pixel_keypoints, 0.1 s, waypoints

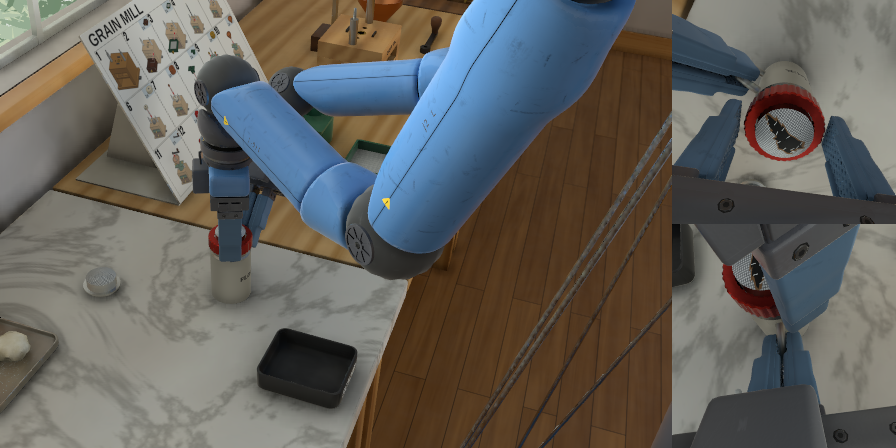R -128 18 1189, -29 95 -13, -94 -25 24, 6. L -145 15 1125, -7 81 59, 13 59 -80, 67. Base. Camera 783, 7 -81 -59

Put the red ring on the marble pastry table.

R435400500417519501404514499 L392403500375539503411492497 B500500500
